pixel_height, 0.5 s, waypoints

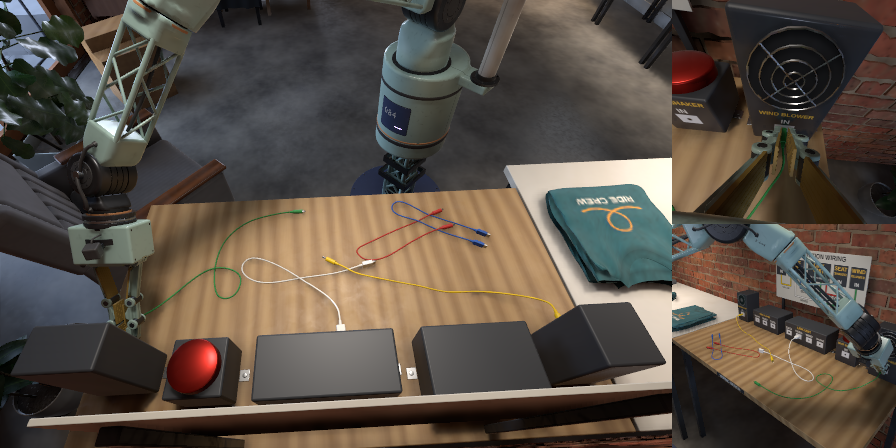R -463 696 211, 0 72 -69, -100 -1 -1, 10. Camera 770, -1 82 58, 100 1 0

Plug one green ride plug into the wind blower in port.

R127331074499499499513
